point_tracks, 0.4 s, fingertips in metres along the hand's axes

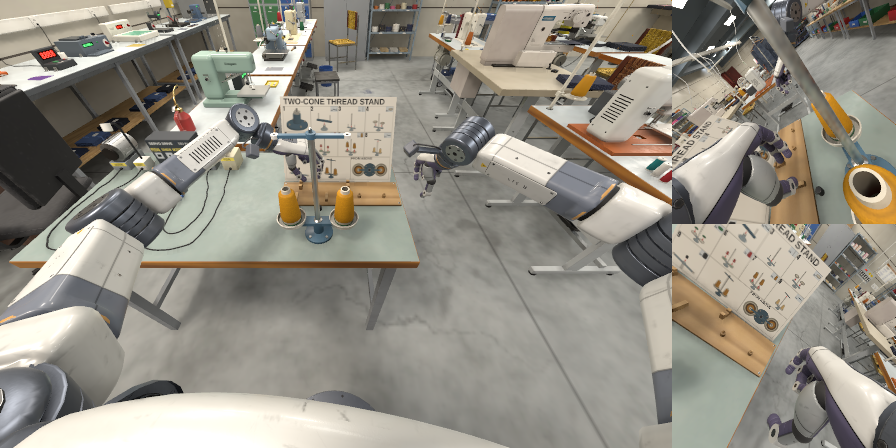R 245 -110 659, 0 67 74, 0 -74 67, 41, tips 15 8 117, 15 86 118, 6 44 74, -9 41 66, -22 39 59. L -77 -145 670, 26 61 75, -95 32 6, 27, tips 15 -26 124, 23 -68 126, 6 -68 125, -10 -40 66, -22 -39 60. Camera 557, 0 -67 -74
0: (431.3, 148.0, 0.570)
1: (420.9, 192.2, 0.638)
2: (415.7, 179.1, 0.679)
3 thumb: (0.015, 0.008, 0.117)
4 index: (0.015, 0.086, 0.118)
5 middle: (0.006, 0.044, 0.074)
6 ring: (-0.009, 0.041, 0.066)
7 little: (-0.022, 0.039, 0.059)
10: (293.5, 138.6, 0.580)
11: (301.9, 177.1, 0.672)
12: (316.8, 171.8, 0.669)
13 thumb: (0.015, -0.026, 0.124)
14 index: (0.023, -0.068, 0.126)
15 middle: (0.006, -0.068, 0.125)
16 ring: (-0.010, -0.040, 0.066)
17 little: (-0.022, -0.039, 0.060)

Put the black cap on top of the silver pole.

0: (431.3, 148.0, 0.570)
1: (420.9, 192.3, 0.638)
2: (415.7, 179.0, 0.680)
4 index: (0.015, 0.085, 0.118)
5 middle: (0.006, 0.044, 0.073)
7 little: (-0.021, 0.039, 0.059)
10: (302.0, 164.3, 0.657)
11: (309.5, 195.8, 0.747)
12: (323.0, 192.3, 0.738)
13 thumb: (0.015, -0.025, 0.124)
17 little: (-0.021, -0.039, 0.060)
